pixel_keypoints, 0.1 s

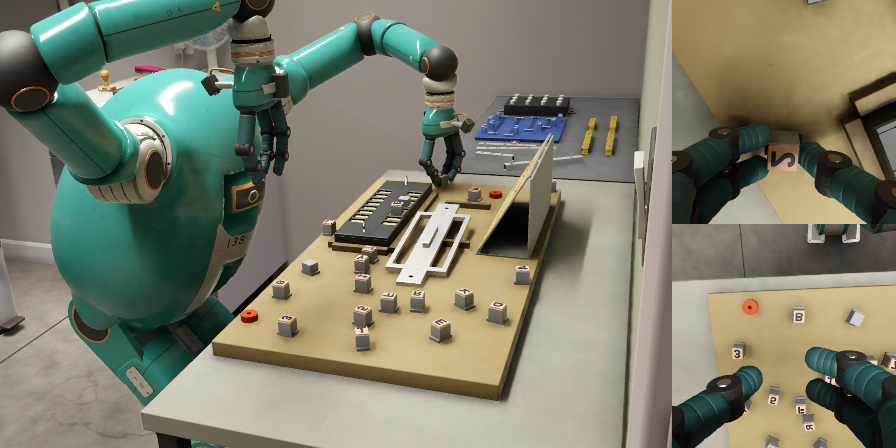R -102 -79 1068, 6 93 36, 35 -35 87, 27, tips 0 -23 145, 12 22 147, -12 22 147. L 223 -103 1603, 6 93 35, -77 27 -57, 16, tips 0 17 145, 12 -17 146, -12 -17 146. Base. Camera 539, -6 -93 -36

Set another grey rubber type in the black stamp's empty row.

R420289500t500500500i500500500m500500500 L601325492599411494604407490t500497499i500503499m500502499 B500500500
